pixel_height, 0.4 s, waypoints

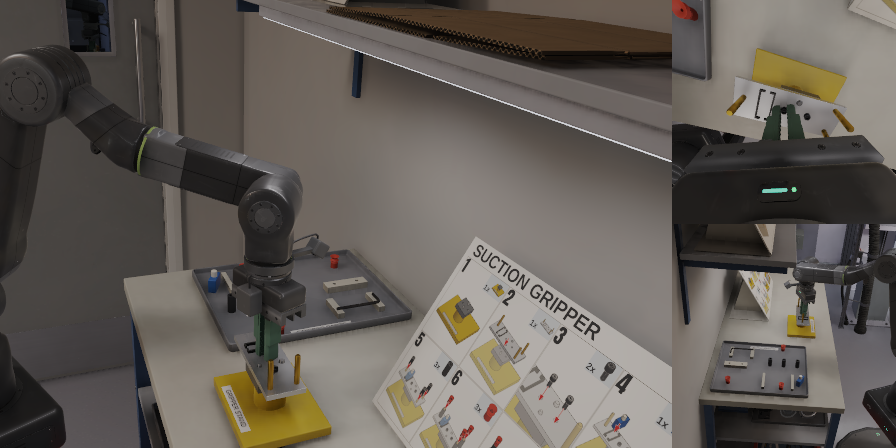R -70 546 829, 0 100 1, 70 1 -71, 9. Base. Camera 644, 2 38 92, 100 -6 0

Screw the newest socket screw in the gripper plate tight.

R267349097500543500491 B500500500
